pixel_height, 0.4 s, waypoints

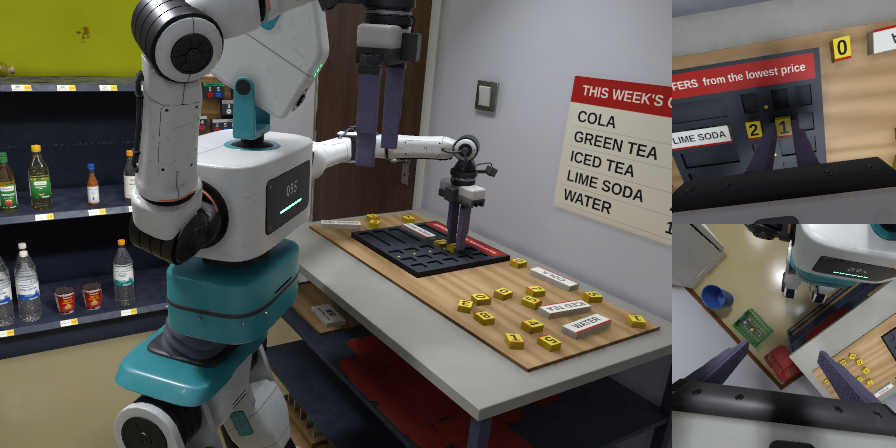R 68 160 840, 0 100 0, 31 0 95, 128. L 350 533 1507, 1 100 0, 49 0 -87, 27. Base. Camera 584, 2 31 95, 100 -5 0

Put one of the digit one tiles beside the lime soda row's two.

R377148423 L454246041500502501473 B500500500
